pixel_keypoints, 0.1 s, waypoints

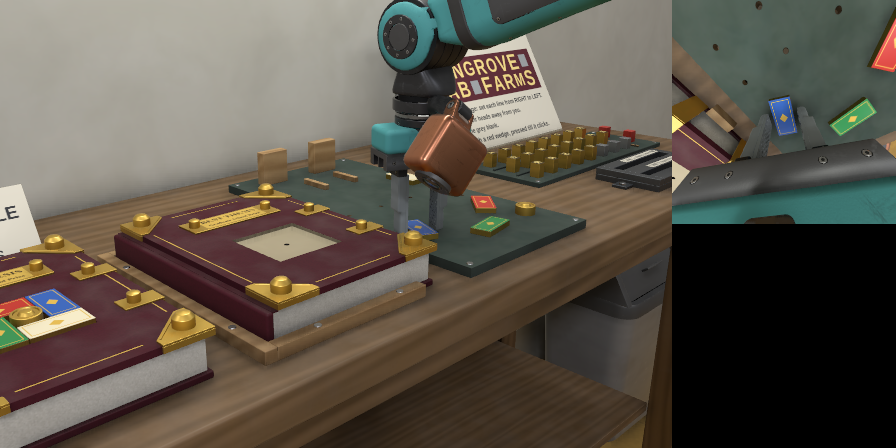R 102 -4 927, 1 95 33, 93 -12 34, 37. Base. Camera 315, -1 -95 -32

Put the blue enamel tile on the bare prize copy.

R584350500565497503596490497 B500500500
